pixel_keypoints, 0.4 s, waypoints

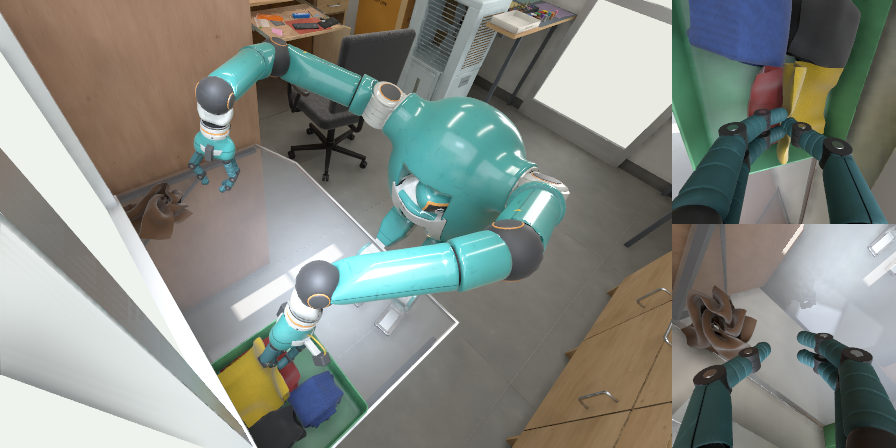R -307 -106 812, -27 65 71, 96 24 15, 29, tips 0 -23 145, 12 22 147, -12 22 146. L -116 263 623, -38 73 57, -67 20 -72, 0, tips 0 5 145, 12 -5 147, -12 -5 148. Base. Camera 1574, 12 -61 -78

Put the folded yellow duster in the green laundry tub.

Ri500500500m500500500 L460652524442701536450692533t500477486i500519490m500521489 B500500500
